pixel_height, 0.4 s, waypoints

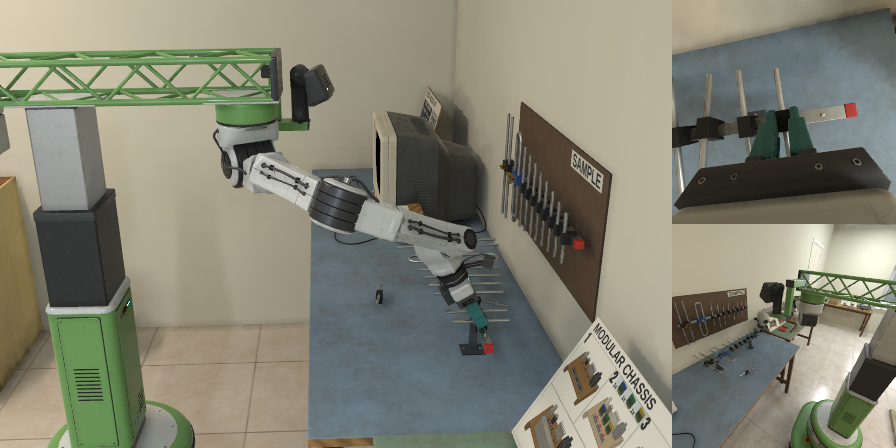R 324 851 1560, 51 86 1, 3 0 -100, 17. Base. Camera 978, -1 36 93, 100 2 0

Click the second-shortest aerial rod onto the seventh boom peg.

R479318128500500500515 B500500500
